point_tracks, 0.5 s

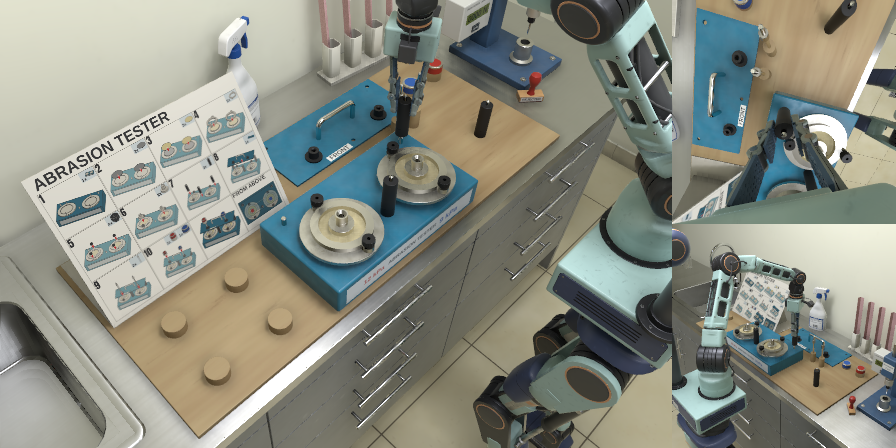R 139 -244 1273, -1 65 76, 96 21 -17, 26. Base. Camera 1002, 1 -65 -76
0: (409.8, 50.8, 1.182)
1: (392.6, 99.7, 1.277)
2: (415.3, 103.9, 1.269)
base: (0.000, 0.000, 0.000)

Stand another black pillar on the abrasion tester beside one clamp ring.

0: (409.3, 56.4, 1.187)
1: (398.6, 105.9, 1.281)
2: (408.3, 107.7, 1.277)
